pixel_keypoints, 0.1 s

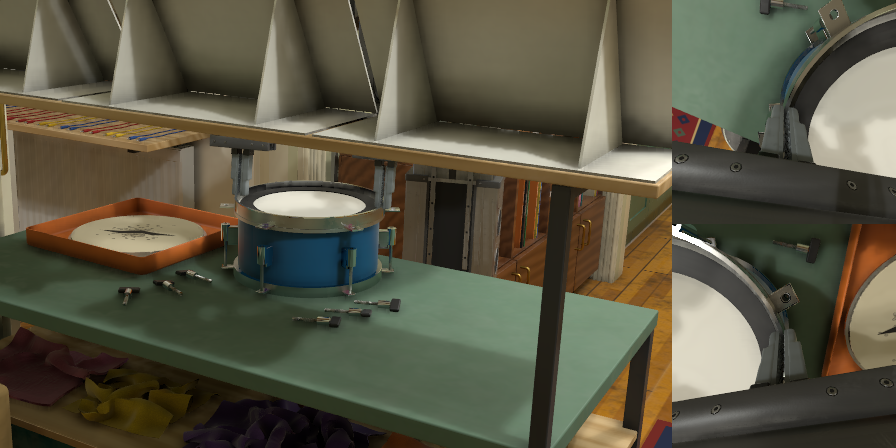R -173 -64 1752, -7 99 14, -96 -10 25, 4. L 82 -39 1688, -7 99 15, -96 -10 25, 4. Base. Camera 1386, 3 -96 -27

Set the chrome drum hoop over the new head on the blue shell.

R409347501415447500395444502 L552362500535463501557466499 B500500500
